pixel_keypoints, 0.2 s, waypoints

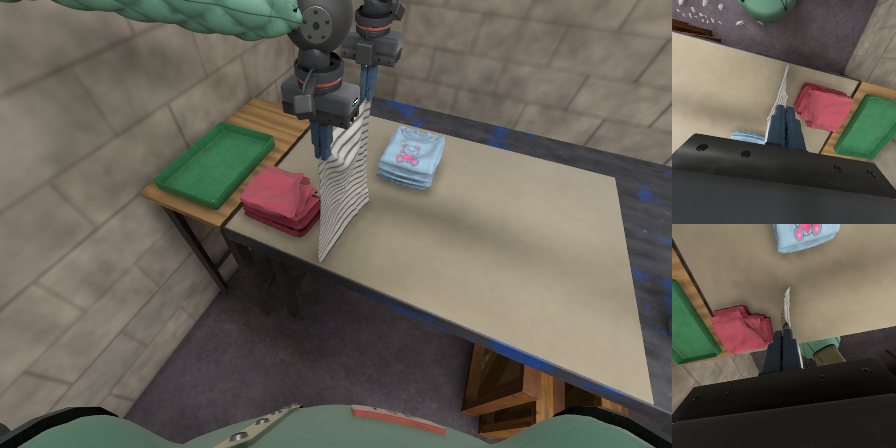R 69 -288 648, 0 61 79, 91 32 -25, 1. L -24 -130 524, 0 62 79, -91 -33 25, 2. Base. Head 0 52. Camera 1522, 0 -61 -79

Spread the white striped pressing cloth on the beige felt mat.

R546206480537299482543301484 L496288473492388477500392479 B500500500
